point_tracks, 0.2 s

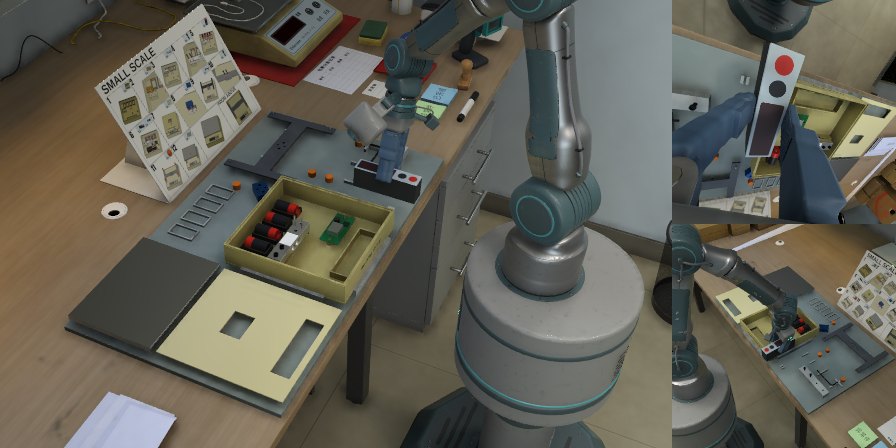R 102 -102 1805, -16 90 41, -37 33 -87, 36. Base. Camera 1259, 1 -75 -66
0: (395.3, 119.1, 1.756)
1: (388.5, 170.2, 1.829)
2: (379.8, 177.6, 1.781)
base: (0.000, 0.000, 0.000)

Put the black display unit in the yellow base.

0: (384.5, 122.3, 1.734)
1: (379.5, 177.8, 1.787)
2: (379.3, 180.9, 1.769)
